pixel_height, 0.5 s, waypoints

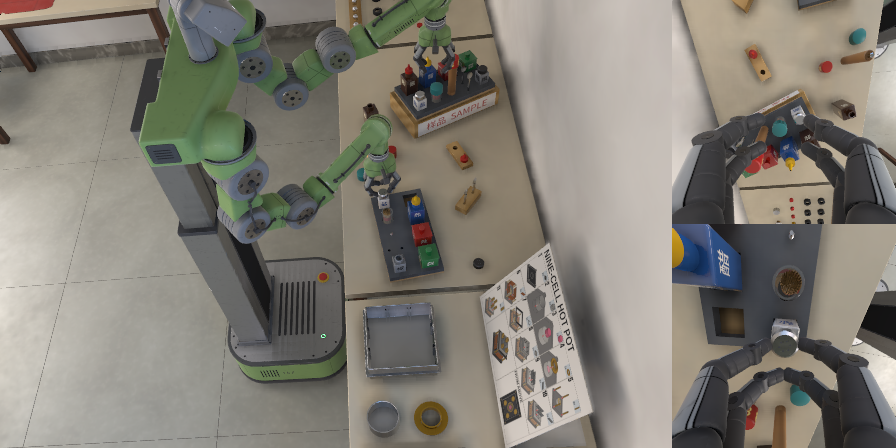R -31 1526 1191, 0 100 0, -97 0 -24, 25, tips 18 -19 146, 18 22 146, -18 5 142, -18 -6 142. L 151 1301 1465, 0 100 0, -100 0 9, 42, tips 18 29 147, 18 -29 147, -18 -29 147, -18 29 147. Base. Camera 1612, -9 82 57, 99 11 0

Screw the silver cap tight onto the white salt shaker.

R387188085500626501485t500519492i500471487m500488494r500513493 L433064311500501500501t500501500i500499500m500500500r500500500 B500500500
